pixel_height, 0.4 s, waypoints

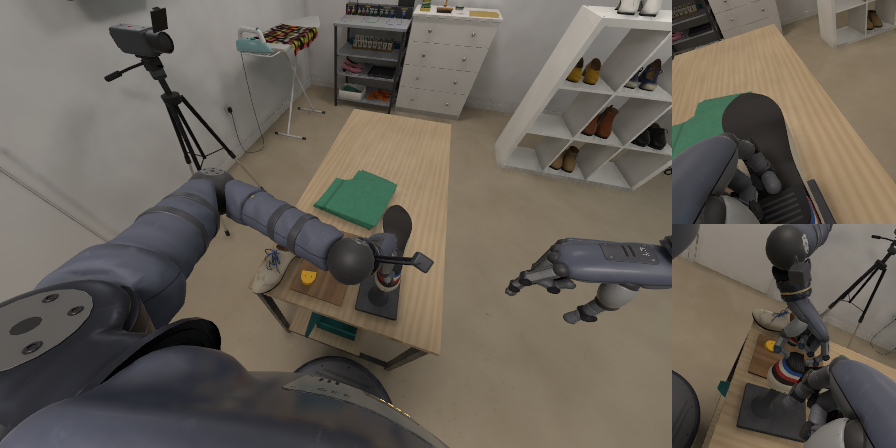R 318 347 114, -10 98 -15, -86 -1 50, 44, tips 15 7 125, 15 87 126, 6 44 74, -10 40 66, -22 39 60. L 136 486 243, 37 92 -10, -27 0 -96, 22, tips 17 -22 106, 17 -71 108, 6 -45 63, -10 -42 56, -22 -42 51. Camera 729, 0 79 61, 100 0 0

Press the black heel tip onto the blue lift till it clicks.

R541301382500500500499t500500500i500500500m500500500r500500500l500500500 L392270227500500501485t501485496i503517493m500500499r500499500l501501501
